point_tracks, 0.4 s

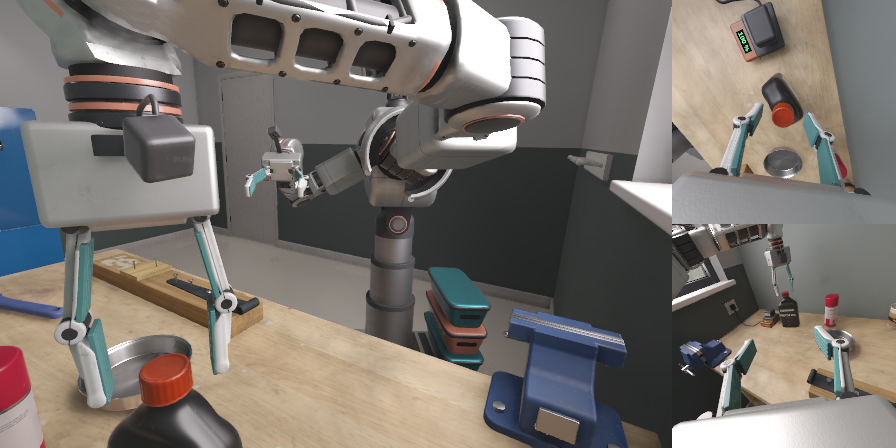R -134 -75 722, 2 49 -87, -100 -1 -3, 98. L -137 108 262, -1 97 24, -90 10 -43, 71. Camera 395, 1 -97 -24
0: (280.3, 169.6, 0.827)
1: (300.8, 188.9, 0.724)
2: (246.4, 188.2, 0.720)
10: (141.5, 211.1, 0.233)
11: (92.0, 376.7, 0.243)
12: (221.5, 345.2, 0.281)

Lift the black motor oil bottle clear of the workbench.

0: (280.4, 169.5, 0.827)
1: (300.9, 188.7, 0.724)
2: (246.5, 188.0, 0.720)
10: (143.7, 219.8, 0.235)
11: (94.8, 383.5, 0.245)
12: (222.7, 351.3, 0.283)
